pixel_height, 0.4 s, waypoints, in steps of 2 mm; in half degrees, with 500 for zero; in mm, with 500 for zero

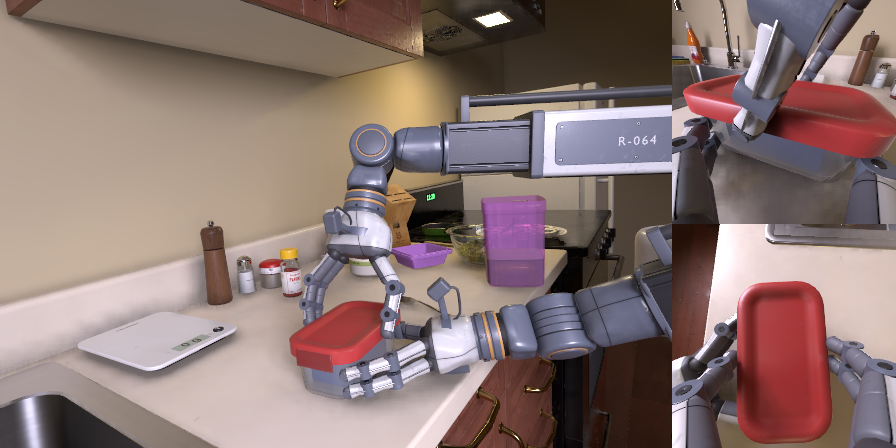R -1 206 539, -23 90 -37, -86 -1 51, 93, tips 0 -57 145, 12 53 146, -12 53 147. L 15 251 537, -96 15 22, 22 0 98, 126, tips 0 78 143, 12 -79 144, -12 -76 145. Camera 1189, -1 14 99, 100 8 0

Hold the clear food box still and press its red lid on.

R348326487501500501484t500538496i500471498m500472498 L361351469500500500498t500496502i500506503m500502501
